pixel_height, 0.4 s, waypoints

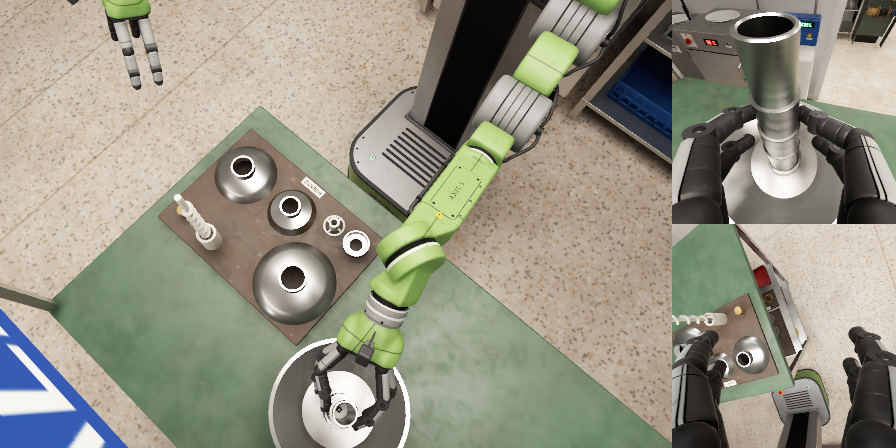R -352 779 569, -12 93 -35, -46 26 85, 126, tips 18 -74 147, 18 74 147, -18 74 147, -18 -74 147. L 13 807 -18, -37 49 -78, -89 4 45, 33, tips 18 18 146, 18 -31 147, -18 -40 147, -18 40 147. Base. Camera 1033, 1 95 31, 100 -1 0

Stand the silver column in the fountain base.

R135054254500500500500i500500500m500500500 L340403225500500500486t500486494i500518495 B501500500
